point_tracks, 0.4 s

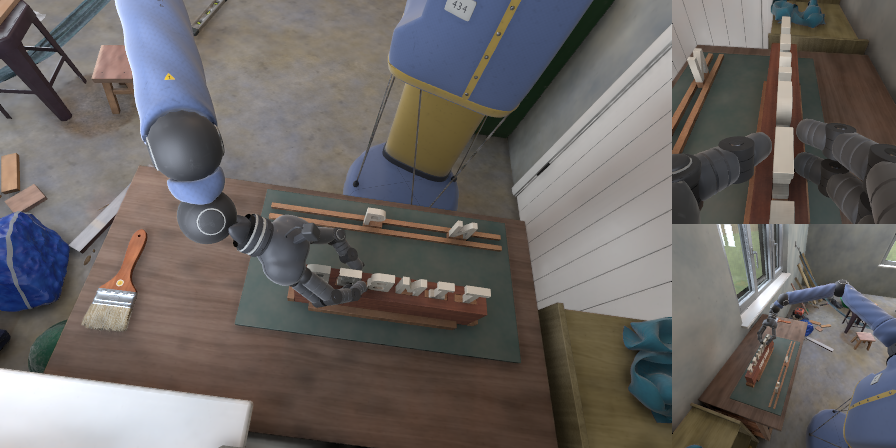R 28 91 615, 77 39 51, -13 88 -46, 19, tips 0 -22 176, 15 19 178, -15 20 178. Base. Camera 736, 8 -45 -89
0: (293.8, 251.2, 0.554)
1: (352.2, 264.5, 0.624)
2: (349.6, 285.6, 0.606)
3: (0.000, -0.022, 0.176)
4: (0.015, 0.019, 0.178)
5: (-0.015, 0.020, 0.178)
base: (0.000, 0.000, 0.000)

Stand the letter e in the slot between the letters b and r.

0: (293.3, 248.1, 0.542)
1: (353.4, 258.0, 0.615)
2: (349.8, 287.9, 0.590)
3: (0.000, -0.029, 0.176)
4: (0.015, 0.028, 0.178)
5: (-0.015, 0.028, 0.178)
